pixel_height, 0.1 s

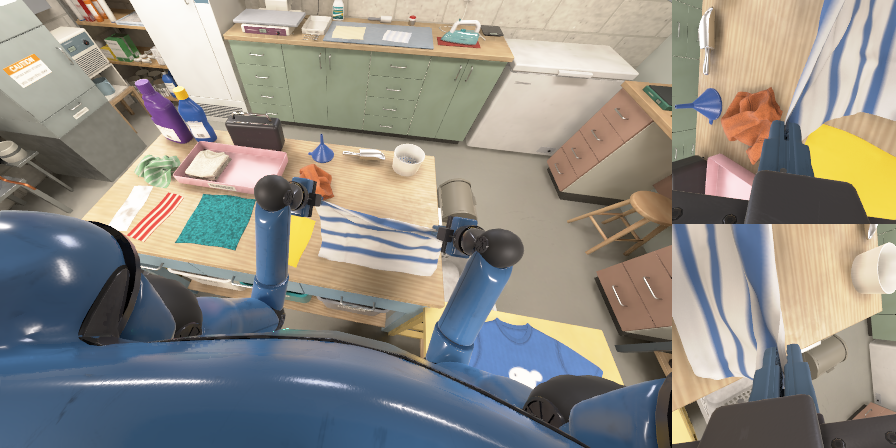R 298 565 327, -7 78 62, 17 -60 78, 7. L -56 530 415, 32 78 54, -17 60 -78, 2. Base. Camera 798, 0 85 53, 100 0 0

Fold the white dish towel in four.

R437230232499500500499 L317199266499500500498
